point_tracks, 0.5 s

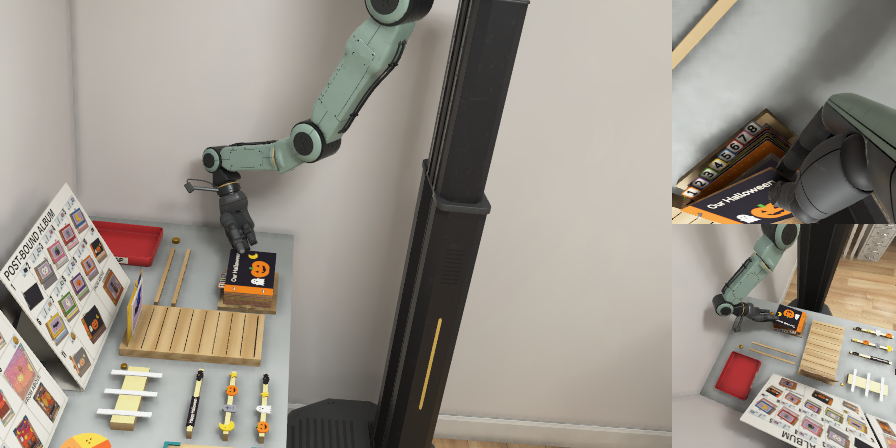R -248 73 1971, 31 71 -63, 12 63 77, 0, tips 18 45 148, 22 64 151, 8 54 76, -13 52 68. Base. Camera 1071, 12 -88 -46
0: (230.1, 218.5, 2.047)
1: (239.3, 248.6, 1.963)
2: (240.9, 253.2, 1.978)
3: (0.018, 0.045, 0.148)
4: (0.022, 0.064, 0.151)
5: (0.008, 0.054, 0.076)
6: (-0.013, 0.052, 0.068)
base: (0.000, 0.000, 0.000)

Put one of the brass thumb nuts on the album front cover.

0: (229.1, 214.1, 2.066)
1: (238.6, 243.5, 1.982)
2: (240.3, 248.4, 1.998)
3: (0.019, 0.041, 0.149)
4: (0.021, 0.072, 0.150)
5: (0.008, 0.051, 0.087)
6: (-0.013, 0.049, 0.079)
